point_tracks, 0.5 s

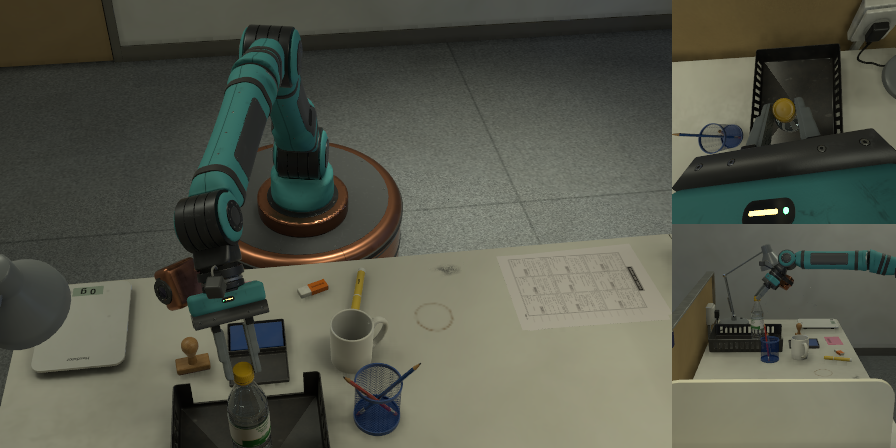R -140 214 1210, 22 98 3, -94 22 -24, 30. Camera 1191, 0 -76 -66
0: (223.2, 288.5, 1.207)
1: (257.6, 362.5, 1.217)
2: (224.6, 371.4, 1.204)

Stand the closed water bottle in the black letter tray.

0: (224.7, 296.3, 1.219)
1: (248.9, 372.2, 1.225)
2: (235.9, 375.7, 1.220)
